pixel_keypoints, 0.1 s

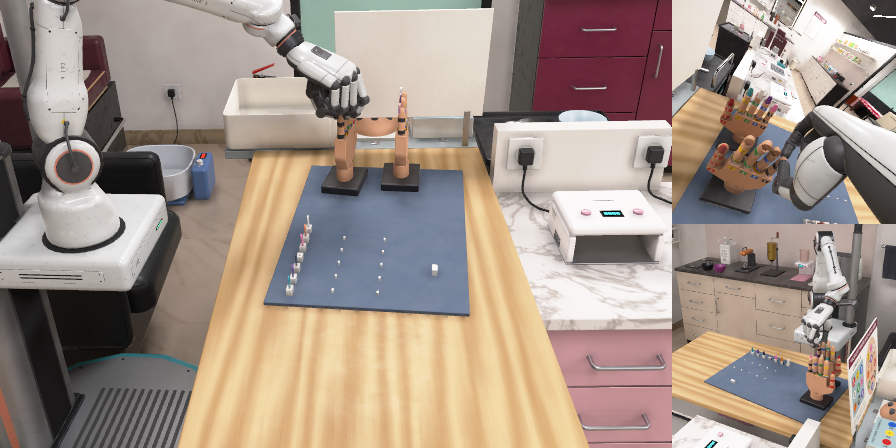R 14 -231 1659, 15 85 51, 92 6 -38, 0, tips 24 52 153, 26 78 156, 10 64 89, -14 61 79, -31 59 72. Base. Camera 823, -2 -86 -50

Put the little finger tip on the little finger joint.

R496281502500356503508356503t501510496i502488495m500499500r500500500l501499500 B500500500
